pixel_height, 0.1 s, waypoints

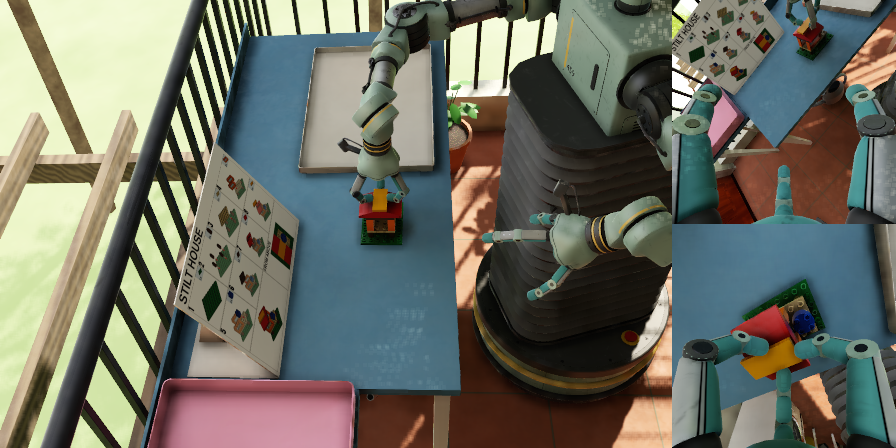R -11 1231 1139, 0 100 0, 90 0 44, 33, tips 0 -27 133, 19 10 131, -22 12 132. L 233 1053 821, -68 64 36, 49 2 87, 142, tips 0 82 147, 71 -41 147, -71 -41 147. Base. Camera 1332, -7 76 65, 100 9 0

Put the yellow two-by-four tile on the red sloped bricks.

R380194099501501500486t500503498i500500500m503497498 L519249279 B500500500
